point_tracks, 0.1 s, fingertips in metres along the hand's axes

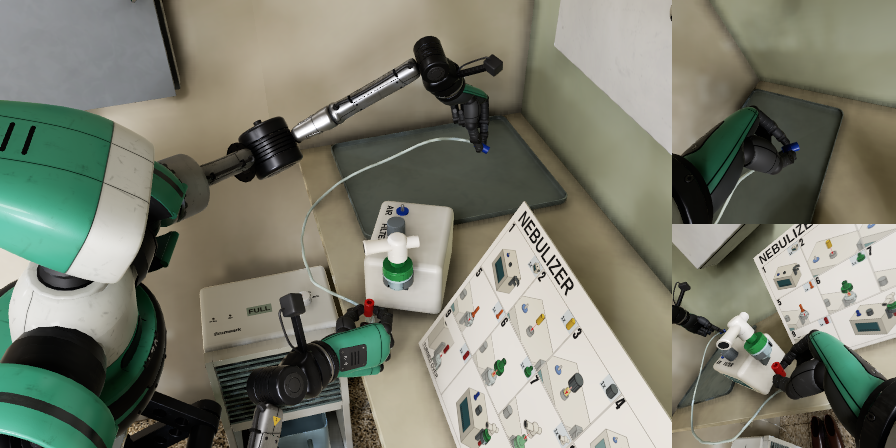R 49 133 1032, 10 -30 95, 99 2 -10, 2, tips 17 35 124, 16 59 125, 7 45 63, -10 43 56, -22 42 51. L 276 -157 1311, 25 88 40, -51 47 -72, 3, tips 18 -34 125, 16 -58 126, 6 -45 63, -10 -43 57, -22 -42 51. Base. Camera 867, -7 -77 -64
0: (362.3, 349.1, 0.918)
1: (360.0, 310.7, 1.033)
2: (374.9, 311.2, 1.031)
3 thumb: (0.017, 0.035, 0.124)
4 index: (0.016, 0.059, 0.125)
5 middle: (0.007, 0.045, 0.063)
6 ring: (-0.010, 0.043, 0.056)
7 little: (-0.022, 0.042, 0.051)
10: (468.6, 80.5, 1.263)
11: (476.9, 143.3, 1.303)
12: (481.2, 138.6, 1.319)
13 thumb: (0.018, -0.034, 0.125)
14 index: (0.016, -0.058, 0.126)
15 middle: (0.006, -0.045, 0.063)
16 ring: (-0.010, -0.043, 0.057)
17 little: (-0.022, -0.042, 0.051)
base: (0.000, 0.000, 0.000)

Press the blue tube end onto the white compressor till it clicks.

0: (362.3, 349.0, 0.918)
1: (360.9, 310.7, 1.033)
2: (374.1, 311.2, 1.031)
3 thumb: (0.016, 0.048, 0.120)
4 index: (0.018, 0.045, 0.119)
7 little: (-0.021, 0.042, 0.051)
10: (472.0, 79.0, 1.246)
11: (475.7, 143.5, 1.286)
12: (481.1, 140.0, 1.299)
13 thumb: (0.017, -0.043, 0.122)
14 index: (0.017, -0.050, 0.123)
17 little: (-0.021, -0.042, 0.051)
